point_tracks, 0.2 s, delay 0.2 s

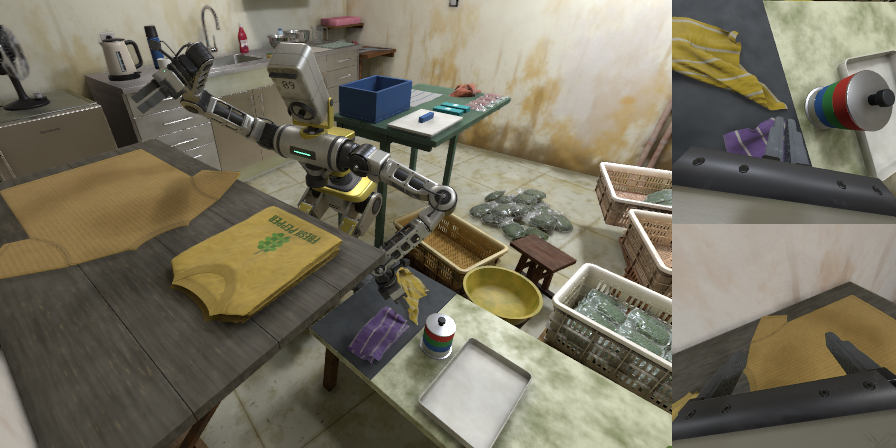R -539 -334 956, -74 66 -12, -54 -47 69, 110. L 238 276 1193, 53 71 46, 25 38 -89, 4. Base. Camera 1003, -2 -83 -56
0: (173.9, 75.2, 0.971)
1: (142.9, 107.4, 0.911)
2: (135.8, 96.4, 1.001)
10: (387.9, 281.2, 1.138)
11: (405.7, 305.4, 1.182)
12: (402.7, 301.3, 1.204)
base: (0.000, 0.000, 0.000)

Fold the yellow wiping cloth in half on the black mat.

0: (173.9, 75.2, 0.971)
1: (142.8, 107.5, 0.910)
2: (135.8, 96.5, 1.001)
10: (390.8, 278.9, 1.148)
11: (409.8, 304.0, 1.184)
12: (406.7, 299.6, 1.209)
